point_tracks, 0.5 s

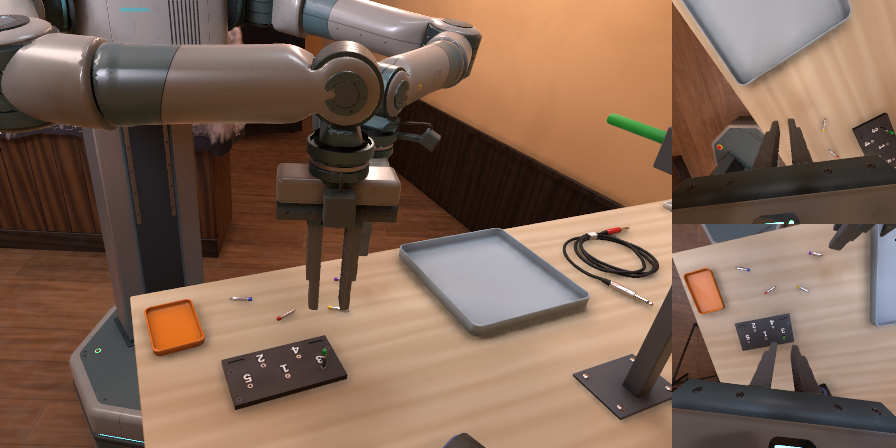R -9 89 601, -7 87 49, 100 3 9, 26. L 41 33 820, -7 86 50, 1 50 -86, 17. Camera 499, 7 -87 -49
0: (334.5, 209.1, 0.543)
1: (309.1, 295.3, 0.599)
2: (346.4, 295.7, 0.603)
10: (367.1, 177.6, 0.760)
11: (360.1, 248.9, 0.804)
12: (359.0, 237.0, 0.836)

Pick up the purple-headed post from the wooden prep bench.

0: (338.3, 160.7, 0.514)
1: (319.8, 265.1, 0.555)
2: (340.7, 247.8, 0.590)
10: (361.5, 201.5, 0.771)
11: (355.3, 270.8, 0.814)
12: (353.8, 258.4, 0.847)
